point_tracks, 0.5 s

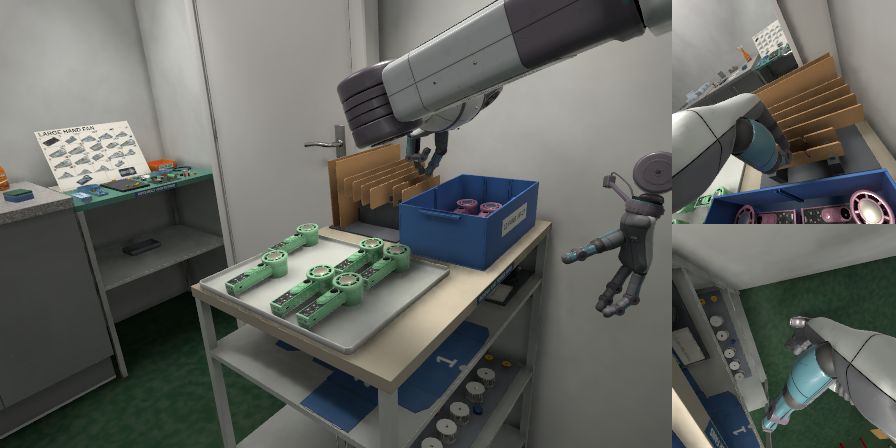R 533 124 901, -77 63 11, 64 75 17, 119, tips 21 -14 152, 30 130 154, 6 130 155. L 241 -149 1160, 0 91 41, 89 19 -41, 0, tips 22 -48 152, 25 -67 153, 8 -55 91. Base. Camera 1237, -7 -94 -33
0: (635.4, 246.1, 0.888)
1: (569.6, 257.2, 0.889)
2: (604.8, 305.2, 0.913)
3: (0.021, -0.014, 0.152)
4: (0.030, 0.130, 0.154)
5: (0.006, 0.130, 0.155)
10: (427.9, 123.9, 1.111)
11: (427.4, 168.8, 1.156)
12: (420.2, 167.8, 1.164)
13: (0.022, -0.048, 0.152)
14: (0.025, -0.067, 0.153)
15: (0.008, -0.055, 0.091)
base: (0.000, 0.000, 0.000)

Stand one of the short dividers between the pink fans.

0: (635.5, 246.1, 0.888)
1: (569.6, 257.2, 0.889)
2: (604.9, 305.2, 0.913)
10: (417.8, 123.9, 1.123)
11: (416.1, 168.3, 1.170)
12: (409.1, 167.1, 1.177)
13: (0.021, -0.045, 0.153)
14: (0.024, -0.072, 0.155)
15: (0.008, -0.055, 0.093)
